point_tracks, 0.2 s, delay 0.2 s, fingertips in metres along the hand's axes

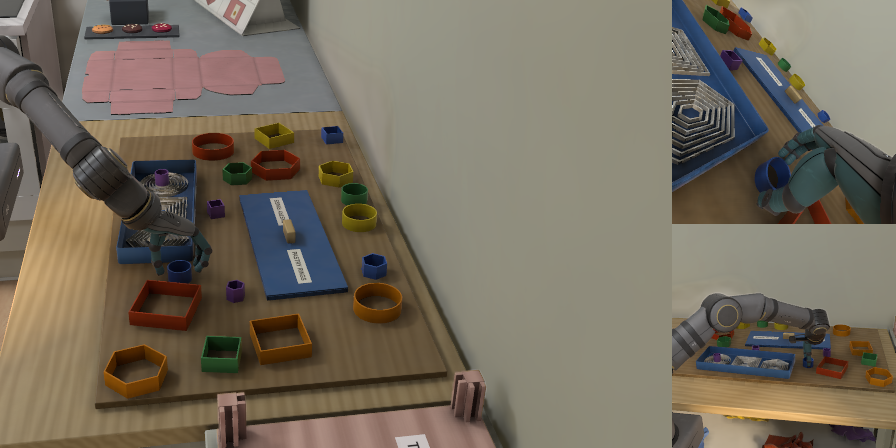R -255 67 1393, -4 86 50, 94 -14 31, 47, tips 13 10 105, 18 69 105, 4 69 106. Base. Camera 1661, 3 -87 -50
0: (173.6, 199.5, 1.332)
1: (157.2, 267.8, 1.382)
2: (198.4, 261.2, 1.403)
3 thumb: (0.013, 0.010, 0.105)
4 index: (0.018, 0.069, 0.105)
5 middle: (0.004, 0.069, 0.106)
base: (0.000, 0.000, 0.000)

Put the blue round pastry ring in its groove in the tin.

0: (173.9, 201.5, 1.335)
1: (158.7, 269.5, 1.385)
2: (197.6, 263.2, 1.405)
3 thumb: (0.013, 0.014, 0.104)
4 index: (0.018, 0.066, 0.105)
5 middle: (0.004, 0.066, 0.105)
